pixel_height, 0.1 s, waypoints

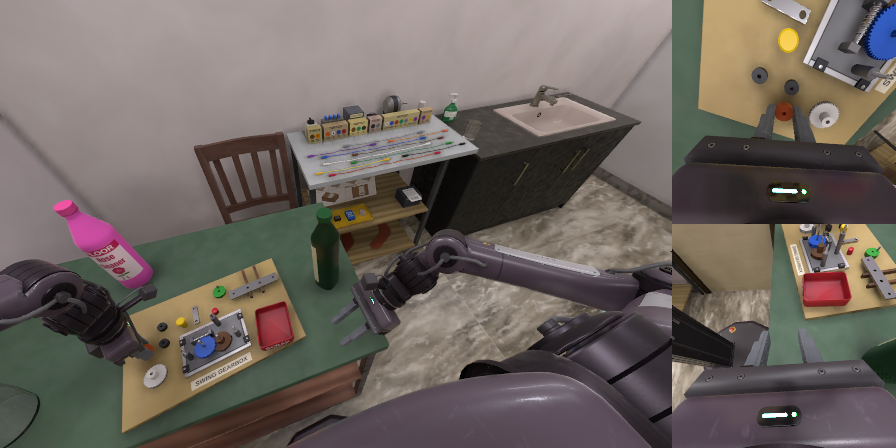R 14 577 216, -70 64 -30, -39 0 92, 40. L -439 630 192, 0 100 0, 71 0 -70, 25. Base. Camera 669, 0 73 68, 100 0 0

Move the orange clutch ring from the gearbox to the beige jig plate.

R341328091500500500500 L144349027500494500490 B500500500
